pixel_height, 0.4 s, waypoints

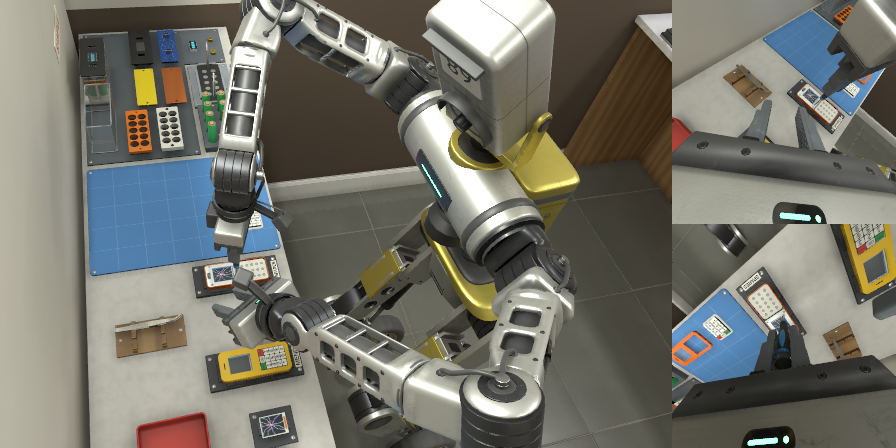R -69 892 619, 0 100 0, -10 0 -100, 16. L -66 867 500, -58 64 50, 66 0 76, 34. Base. Camera 1006, 10 78 61, 99 -12 0

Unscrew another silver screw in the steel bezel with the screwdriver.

R235249115501608500485 L229301139501500501500 B500500500
